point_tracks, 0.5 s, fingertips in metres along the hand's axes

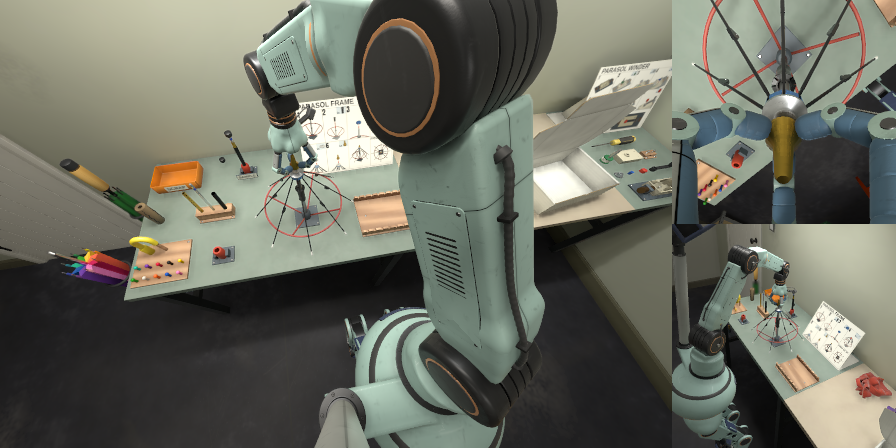R -116 -161 630, 0 46 89, 40 81 -42, 21, tips 0 -19 132, 16 9 132, -16 9 131. Base. Camera 774, 0 -46 -89
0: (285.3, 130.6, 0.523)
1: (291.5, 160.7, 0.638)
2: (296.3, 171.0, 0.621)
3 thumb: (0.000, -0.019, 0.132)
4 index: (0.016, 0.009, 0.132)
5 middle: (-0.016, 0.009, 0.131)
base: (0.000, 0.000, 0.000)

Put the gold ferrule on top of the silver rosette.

0: (286.6, 135.4, 0.533)
1: (293.3, 165.9, 0.646)
2: (296.4, 172.5, 0.635)
3 thumb: (0.000, -0.014, 0.129)
4 index: (0.009, 0.005, 0.127)
5 middle: (-0.009, 0.006, 0.127)
